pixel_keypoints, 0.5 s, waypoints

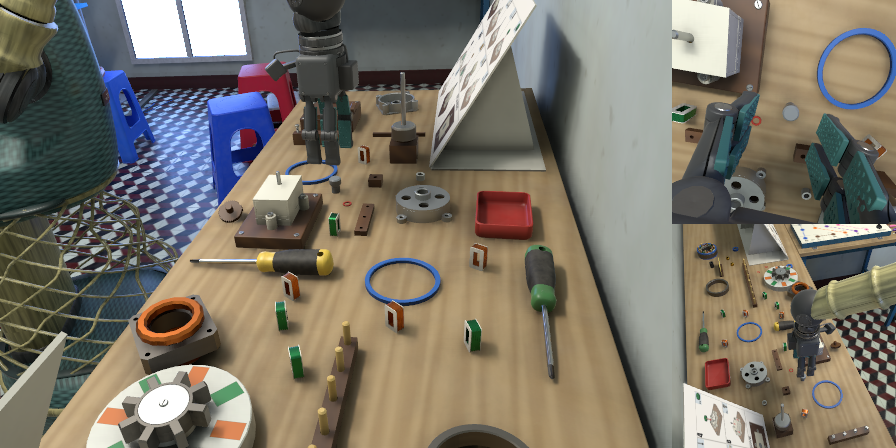R -9 -124 873, 8 86 50, 31 -50 81, 56. Camera 423, -8 -86 -51

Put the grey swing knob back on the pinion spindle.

R488279516490405515500376516
